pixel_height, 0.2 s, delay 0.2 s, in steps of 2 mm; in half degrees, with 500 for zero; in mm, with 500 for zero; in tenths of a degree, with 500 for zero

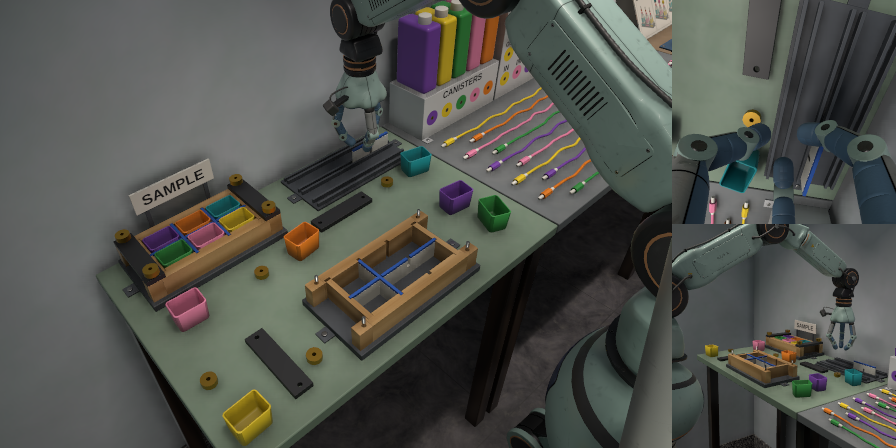R 23 608 922, 1 100 -1, -37 1 93, 27, tips 0 -21 147, 19 10 147, -19 10 147. Base. Camera 1496, -3 67 74, 100 5 0

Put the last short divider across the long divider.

R360122440501465502499t500501500i500500500m500500500
